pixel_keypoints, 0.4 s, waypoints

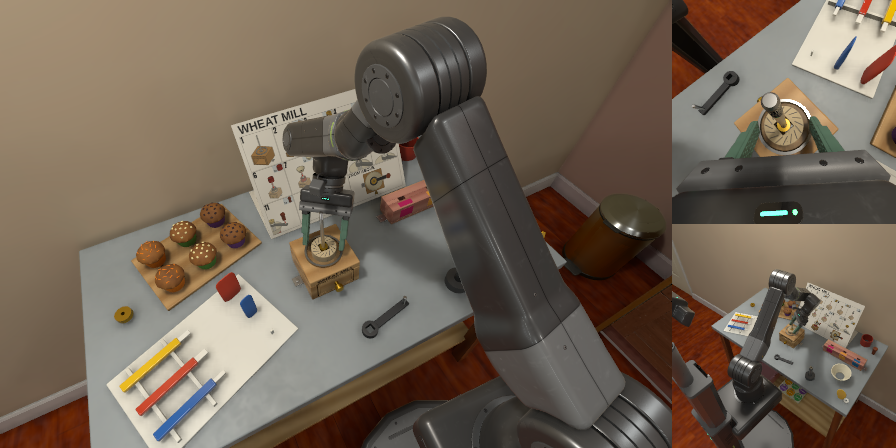R -27 40 799, -9 94 33, -98 -14 13, 72. Base. Camera 764, -1 -62 -79

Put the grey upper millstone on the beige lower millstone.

R513411463520496466492490464 B500500500
